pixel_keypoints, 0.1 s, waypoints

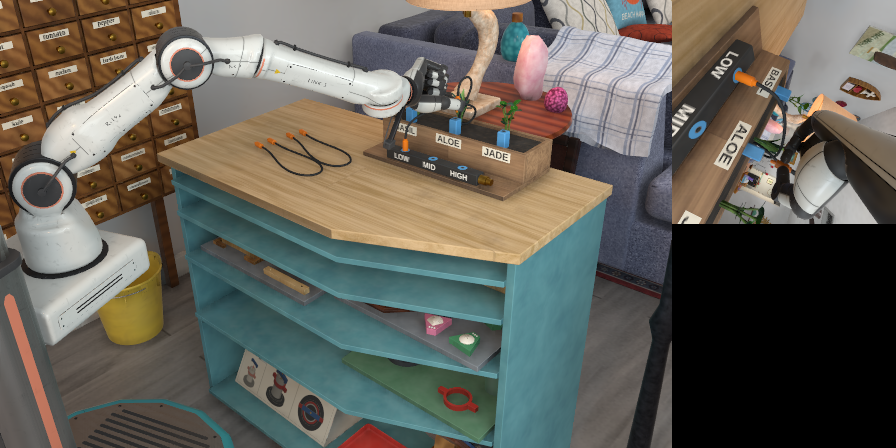R 297 -294 1704, 94 9 34, -26 -46 85, 0, tips 25 51 154, 27 78 156, 9 65 86, -15 62 77, -32 61 70. Camera 738, -5 -87 -48

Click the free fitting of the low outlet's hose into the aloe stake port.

R577304500624317498620312502t503512494i501490495m500499502r500499501l501500500
